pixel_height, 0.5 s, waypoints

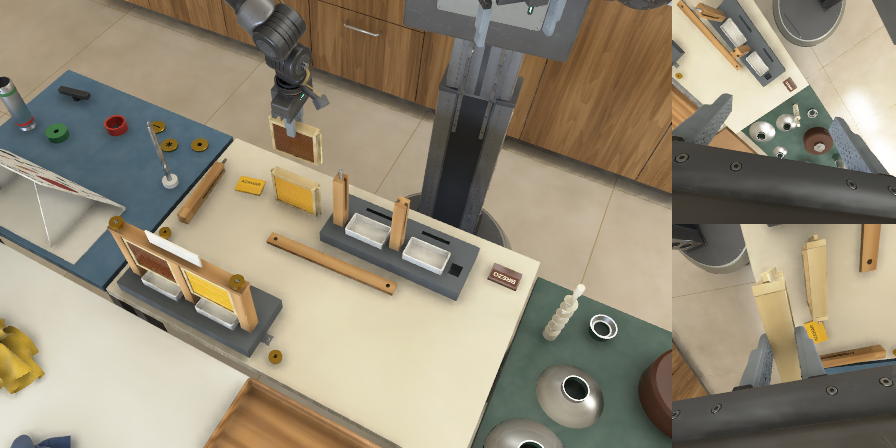R -106 987 979, -1 100 5, -43 4 -90, 26. L 290 613 821, 0 100 0, 98 0 22, 110. Base. Camera 1210, -1 82 58, 100 1 0

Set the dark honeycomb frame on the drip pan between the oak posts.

R330105360509500502493 L514031598500500500500 B500500500
